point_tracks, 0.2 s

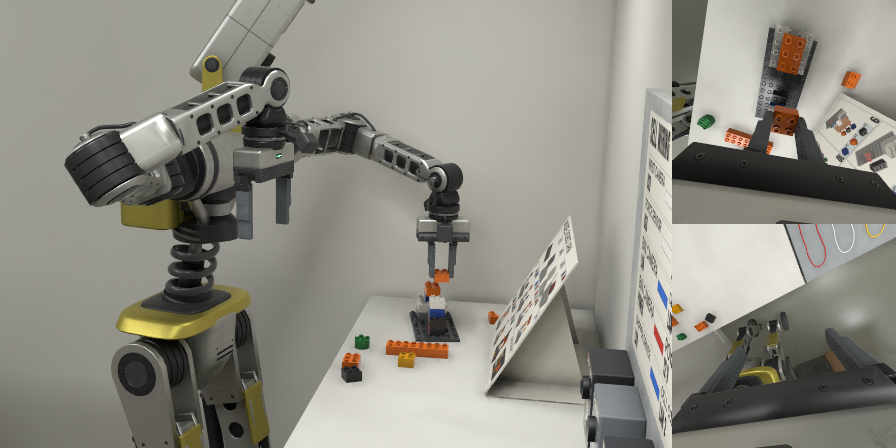R -110 -1 1492, -1 98 21, -41 19 -89, 110. L 231 104 2120, -1 97 23, 100 1 1, 31. Base. Camera 687, 1 -98 -21
0: (263.5, 145.1, 1.467)
1: (282.9, 214.8, 1.550)
2: (243.1, 230.8, 1.434)
10: (442.3, 217.2, 2.093)
11: (451.8, 270.8, 2.120)
12: (428.8, 270.6, 2.120)
base: (0.000, 0.000, 0.000)

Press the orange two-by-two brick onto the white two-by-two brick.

0: (263.7, 145.1, 1.467)
1: (283.1, 214.8, 1.551)
2: (243.3, 230.8, 1.434)
10: (439.7, 225.5, 2.077)
11: (446.4, 279.5, 2.103)
12: (428.2, 279.2, 2.103)
